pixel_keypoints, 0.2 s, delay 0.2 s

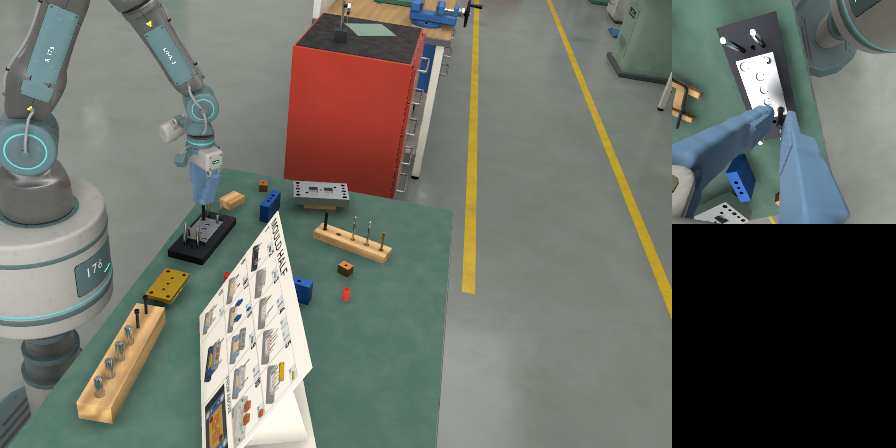R -334 -65 1592, -11 84 53, -70 -44 56, 14. Base. Camera 924, 11 -84 -53

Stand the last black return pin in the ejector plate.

R393379494397450493386440495 B500500500
